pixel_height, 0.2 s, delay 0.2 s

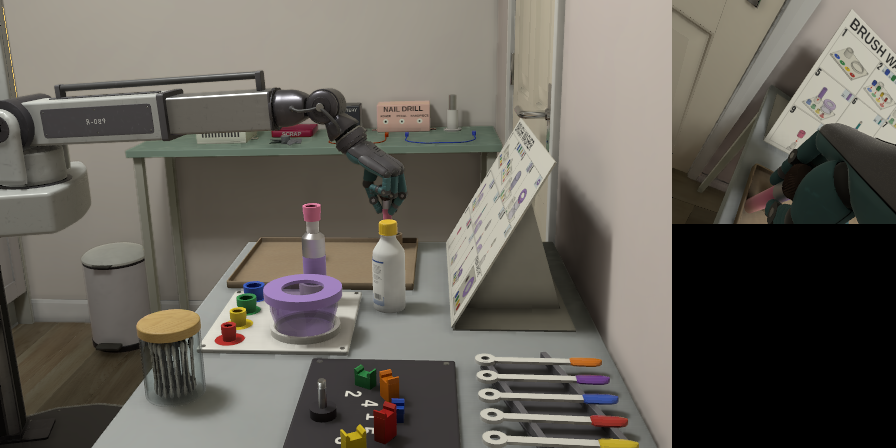R 84 383 1449, 0 100 0, 93 0 -36, 12, tips 15 34 122, 24 61 123, 6 61 123, -9 31 78, -18 32 70. Base. Camera 466, -1 28 96, 100 4 0

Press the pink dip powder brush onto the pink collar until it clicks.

R385204085500500500488t502521491i498490497m499489495r500498494l502499494 B500500500
